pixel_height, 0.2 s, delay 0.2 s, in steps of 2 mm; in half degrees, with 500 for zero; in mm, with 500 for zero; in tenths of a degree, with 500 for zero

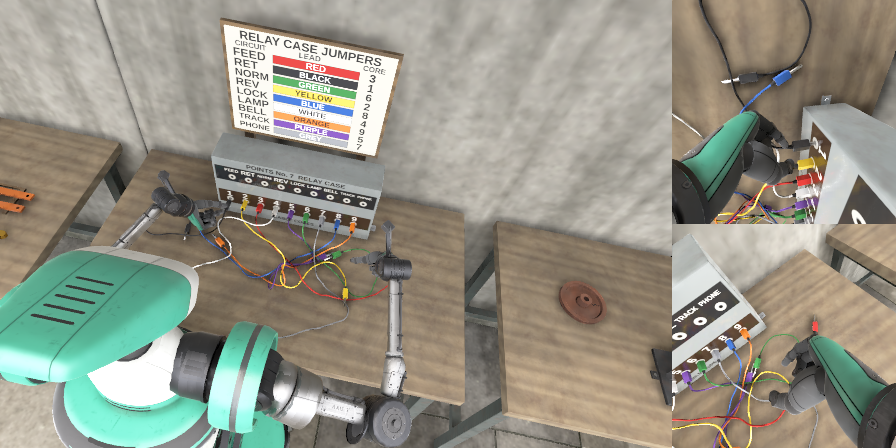R 184 1036 642, -64 68 36, 76 47 45, 27, tips 15 17 124, 15 76 125, 6 44 74, -10 40 66, -21 39 59. L -250 1112 850, 82 31 48, 33 -94 4, 9, tips 13 -30 124, 16 -64 125, 7 -45 64, -10 -43 56, -22 -42 51. Base. Camera 2055, 8 80 59, 99 -11 0

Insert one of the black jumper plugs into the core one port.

R361258509500500500501t500500500i501500500m500500500r500500500l500500500 L224202474500500500501t502501501i499499501m500502507r500501505l500501504 B500500500
